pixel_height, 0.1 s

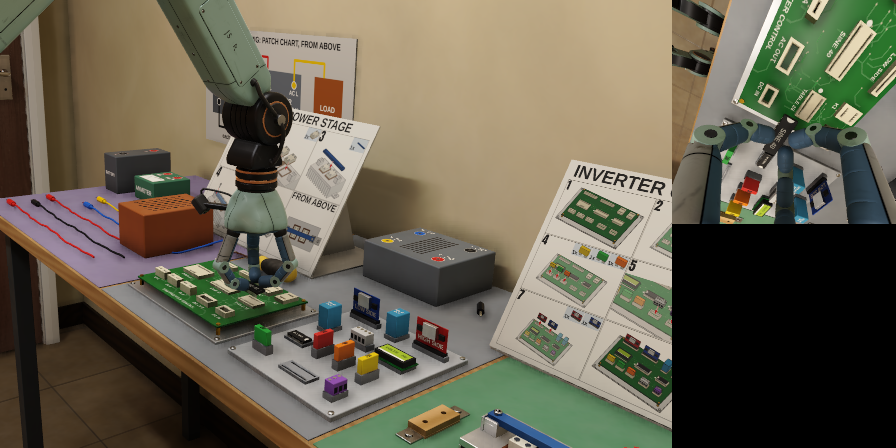R -102 388 992, 0 100 -1, 75 1 66, 15, tips 0 -19 133, 10 8 131, -11 8 131. Base. Camera 451, 1 28 96, 100 -5 0

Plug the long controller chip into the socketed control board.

R240274061501500500485t500503499i499498499m500498500 B500500500
